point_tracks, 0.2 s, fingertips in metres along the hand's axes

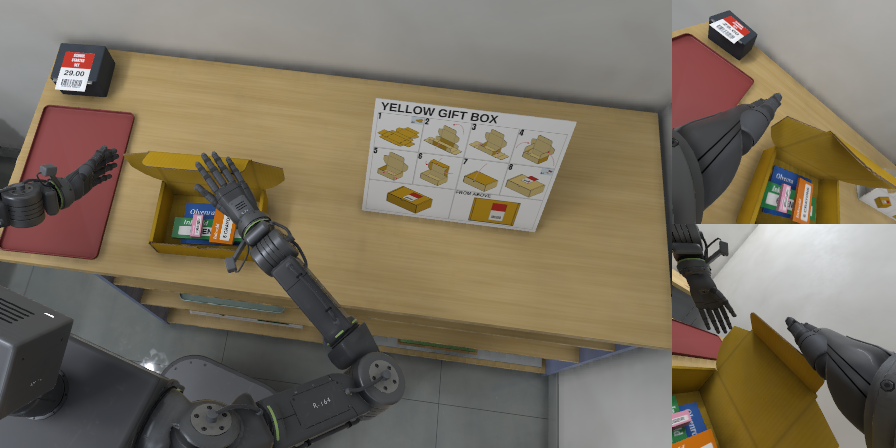R -234 -58 1171, -40 -21 89, -42 -82 -39, 25, tips 47 87 63, 23 121 81, 4 129 86, -15 122 82, -33 101 74. L -452 -104 1218, 94 1 34, 27 61 -74, 25, tips 46 -87 62, 23 -120 82, 4 -129 85, -15 -122 82, -33 -103 72. Base. Camera 1303, 0 -35 -93
0: (234.6, 205.5, 1.064)
1: (225.4, 203.7, 1.179)
2: (214.6, 185.2, 1.162)
3 thumb: (0.047, 0.087, 0.063)
4 index: (0.023, 0.121, 0.081)
5 middle: (0.004, 0.129, 0.086)
6 ring: (-0.015, 0.122, 0.082)
7 little: (-0.033, 0.101, 0.074)
10: (59.5, 171.9, 1.176)
11: (121.8, 180.0, 1.201)
12: (122.0, 168.4, 1.234)
13 thumb: (0.046, -0.087, 0.062)
14 index: (0.023, -0.120, 0.082)
15 middle: (0.004, -0.129, 0.085)
16 ring: (-0.015, -0.122, 0.082)
17 little: (-0.033, -0.103, 0.072)
base: (0.000, 0.000, 0.000)

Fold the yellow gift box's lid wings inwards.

0: (249.1, 199.9, 1.060)
1: (232.8, 203.0, 1.171)
2: (225.6, 182.6, 1.157)
3 thumb: (0.047, 0.088, 0.063)
6 ring: (-0.015, 0.123, 0.080)
7 little: (-0.033, 0.103, 0.071)
10: (59.4, 171.9, 1.177)
11: (121.7, 180.0, 1.201)
12: (122.0, 168.5, 1.234)
